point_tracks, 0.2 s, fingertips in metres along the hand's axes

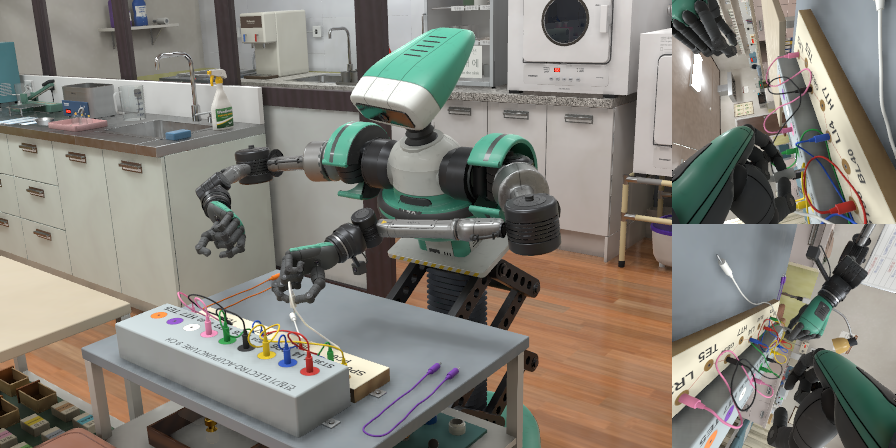R -257 68 1630, -38 66 -65, 90 8 -44, 12, tips 17 27 107, 18 66 107, 6 43 74, -10 40 66, -22 39 59. L -86 150 1485, -26 74 -62, 96 12 -25, 1, tips 16 -35 106, 19 -56 108, 6 -45 62, -10 -43 56, -22 -41 51. Base. Camera 676, -5 -96 -28
0: (237.7, 217.8, 1.708)
1: (204.7, 254.8, 1.637)
2: (217.6, 256.4, 1.623)
3 thumb: (0.017, 0.027, 0.107)
4 index: (0.018, 0.066, 0.107)
5 middle: (0.006, 0.043, 0.074)
6 ring: (-0.010, 0.040, 0.066)
7 little: (-0.022, 0.039, 0.059)
10: (307.0, 253.7, 1.559)
11: (294.5, 303.2, 1.483)
12: (284.2, 301.6, 1.488)
13 thumb: (0.016, -0.035, 0.106)
14 index: (0.019, -0.056, 0.108)
15 middle: (0.006, -0.045, 0.062)
16 ring: (-0.010, -0.043, 0.056)
17 little: (-0.022, -0.041, 0.051)
base: (0.000, 0.000, 0.000)

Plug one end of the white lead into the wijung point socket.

0: (237.8, 218.0, 1.708)
1: (204.8, 255.0, 1.637)
2: (217.6, 256.6, 1.623)
3 thumb: (0.017, 0.028, 0.107)
4 index: (0.018, 0.067, 0.108)
6 ring: (-0.010, 0.040, 0.065)
7 little: (-0.021, 0.039, 0.059)
10: (310.2, 273.9, 1.557)
11: (292.1, 319.3, 1.472)
12: (282.4, 317.3, 1.478)
13 thumb: (0.018, -0.042, 0.103)
14 index: (0.020, -0.050, 0.104)
15 middle: (0.006, -0.044, 0.063)
17 little: (-0.021, -0.041, 0.051)
